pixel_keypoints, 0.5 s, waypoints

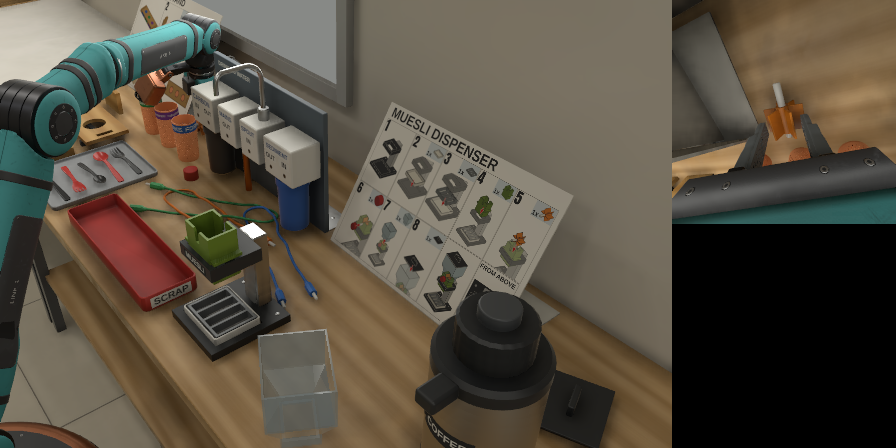R -339 -279 1767, -8 74 67, 57 59 -58, 46. Base. Camera 835, 0 -82 -57

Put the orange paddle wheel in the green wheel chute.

R365276501364332497370343505 B500500500
